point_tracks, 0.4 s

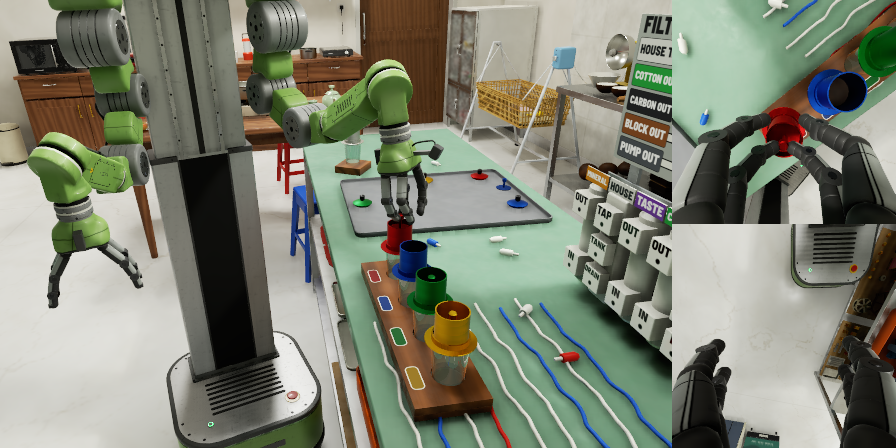R -457 120 936, 4 91 42, 92 -20 34, 126, tips 18 -74 147, 18 74 147, -18 74 147, -18 -74 147. L 144 -23 993, 18 93 33, -54 37 -76, 30, tips 19 23 147, 18 -23 146, -18 -12 148, -18 11 148. Base. Camera 579, -4 -91 -42
0: (79.3, 229.4, 0.885)
1: (53.1, 295.5, 0.911)
2: (136.1, 276.8, 0.961)
3: (0.018, -0.074, 0.147)
4: (0.018, 0.074, 0.147)
5: (-0.018, 0.074, 0.147)
6: (-0.018, -0.074, 0.147)
10: (397.4, 154.2, 0.953)
11: (400.5, 216.3, 0.973)
12: (411.1, 207.5, 1.012)
13: (0.019, 0.023, 0.147)
14: (0.018, -0.023, 0.146)
15: (-0.018, -0.012, 0.148)
16: (-0.018, 0.011, 0.148)
base: (0.000, 0.000, 0.000)

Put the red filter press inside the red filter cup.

0: (79.4, 229.4, 0.885)
1: (53.1, 295.6, 0.911)
2: (136.2, 276.8, 0.961)
10: (397.1, 159.9, 0.958)
11: (400.2, 221.7, 0.978)
12: (410.8, 212.6, 1.016)
15: (-0.018, 0.006, 0.140)
16: (-0.018, -0.005, 0.140)
